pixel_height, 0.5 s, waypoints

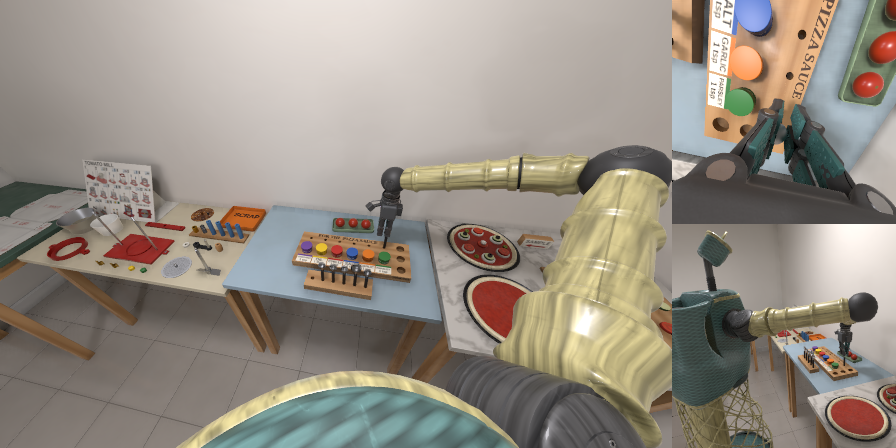R 192 616 661, -1 100 0, 19 0 98, 13. Base. Head -24 41. Camera 741, 0 66 75, 100 0 0

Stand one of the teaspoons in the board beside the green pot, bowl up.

R383231116500500500494 B500500500
